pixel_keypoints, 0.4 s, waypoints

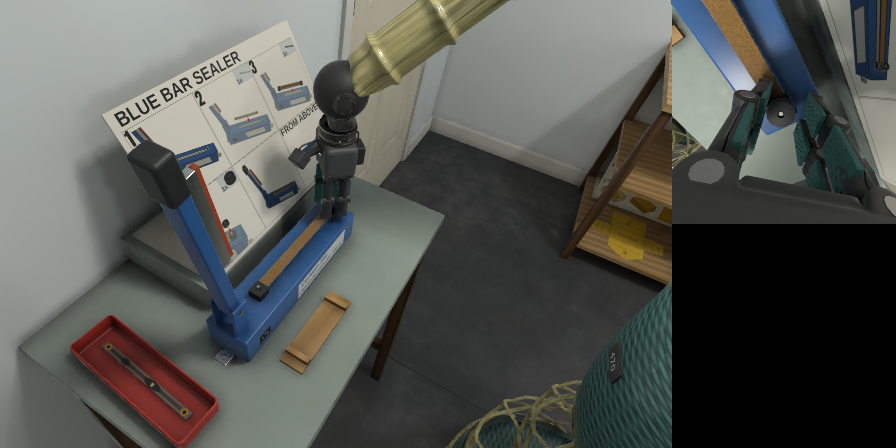R -10 -44 820, -8 69 72, -25 -71 65, 35. Camera 657, 8 -69 -72

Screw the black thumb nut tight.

R499389499503477505484454492
